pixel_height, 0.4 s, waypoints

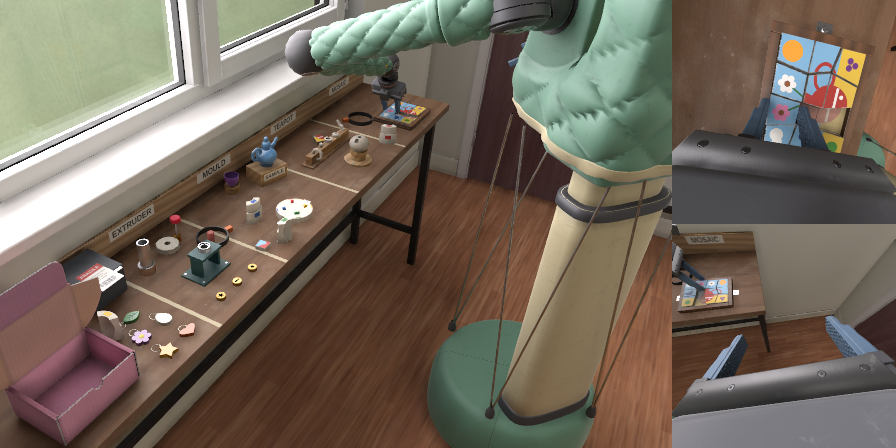R 667 694 2071, -59 59 55, 52 -25 82, 110. L 238 896 2030, 20 92 35, 86 1 -51, 40. Base. Camera 927, 2 57 82, 100 -4 0

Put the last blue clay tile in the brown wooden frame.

R518053233 L391107031500500500515 B500500500
